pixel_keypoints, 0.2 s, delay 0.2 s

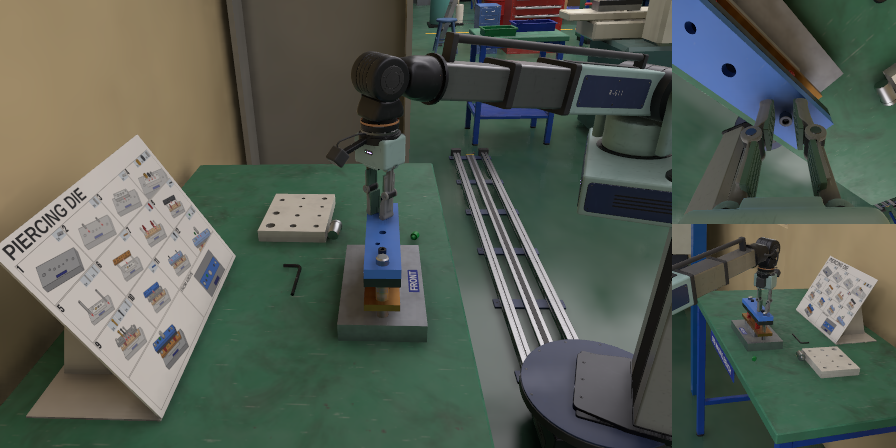R 77 -29 934, 4 89 46, -66 -32 68, 19. Base. Camera 556, -4 -89 -46

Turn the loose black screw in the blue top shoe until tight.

R546377498557472516537476480 B500500500
